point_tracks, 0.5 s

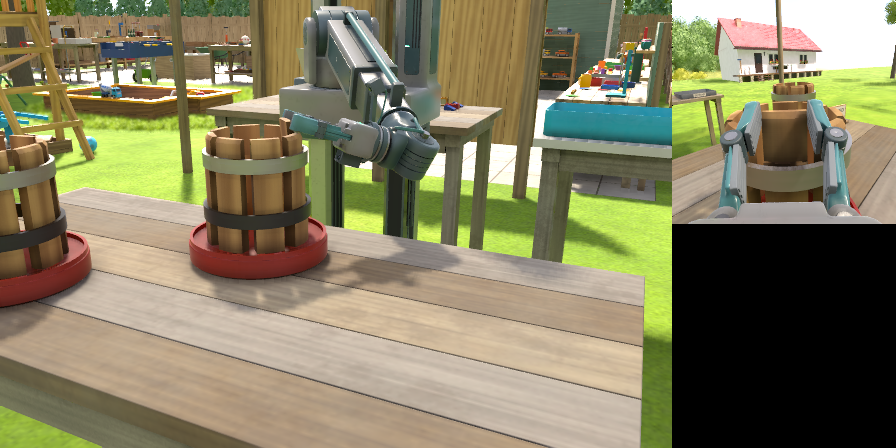R -66 -166 976, -89 -19 -40, -34 -30 89, 43. Base. Camera 372, 0 -95 -32
0: (359.5, 138.6, 1.025)
1: (299.9, 123.2, 0.948)
2: (289.0, 117.5, 1.004)
base: (0.000, 0.000, 0.000)

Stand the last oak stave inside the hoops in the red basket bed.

0: (364.0, 143.0, 1.029)
1: (305.3, 123.7, 0.956)
2: (295.8, 118.9, 1.004)
